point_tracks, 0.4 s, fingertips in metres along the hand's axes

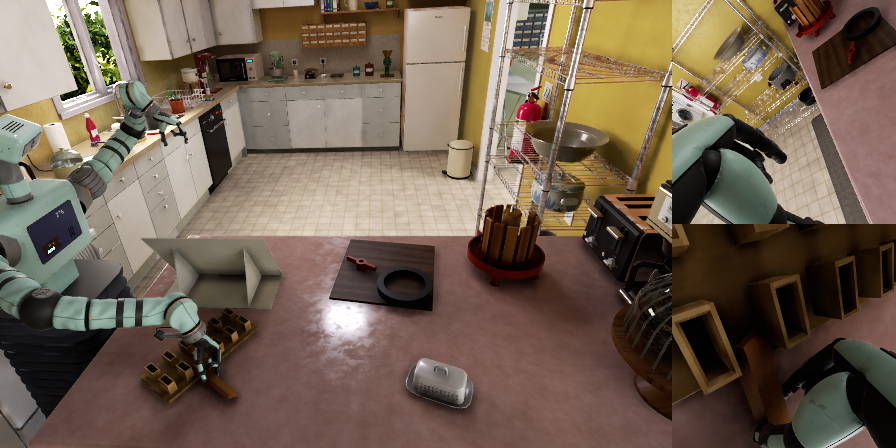R -334 402 1050, 16 96 -24, 50 13 86, 14, tips 12 21 104, 12 59 105, 5 37 56. L -580 -297 1434, 5 86 50, -98 15 -16, 39, tips 13 -4 105, 13 -75 105, 5 -36 62. Base. Camera 879, -5 -87 -50
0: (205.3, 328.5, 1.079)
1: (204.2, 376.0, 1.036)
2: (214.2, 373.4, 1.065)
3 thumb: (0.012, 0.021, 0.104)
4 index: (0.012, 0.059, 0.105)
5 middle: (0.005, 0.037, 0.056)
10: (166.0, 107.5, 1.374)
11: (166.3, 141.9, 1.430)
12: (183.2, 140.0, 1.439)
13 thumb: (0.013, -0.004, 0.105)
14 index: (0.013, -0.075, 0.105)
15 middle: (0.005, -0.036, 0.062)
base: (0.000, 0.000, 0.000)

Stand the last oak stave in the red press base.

0: (205.3, 322.0, 1.063)
1: (205.7, 369.5, 1.027)
2: (211.8, 368.0, 1.045)
3 thumb: (0.014, 0.036, 0.100)
4 index: (0.015, 0.043, 0.101)
5 middle: (0.005, 0.038, 0.052)
15 middle: (0.005, -0.037, 0.062)
